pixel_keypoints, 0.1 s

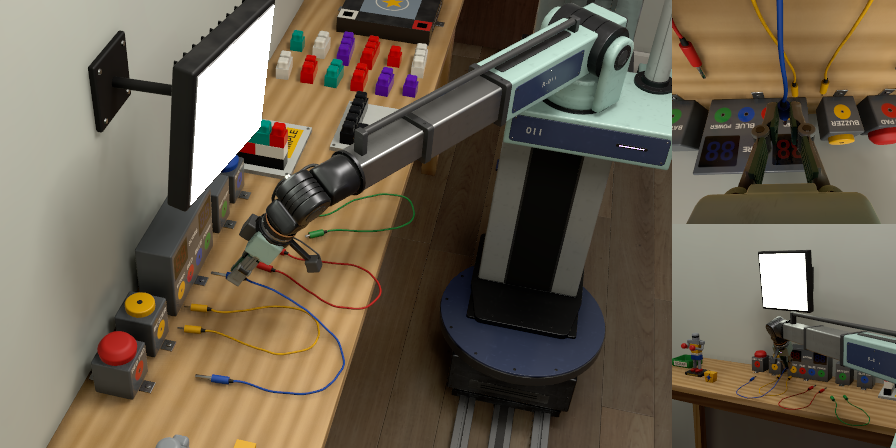R -176 88 1823, -53 58 62, -21 62 -76, 13. Base. Camera 2120, 4 -77 -64

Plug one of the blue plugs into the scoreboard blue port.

R435488531405537528402548534
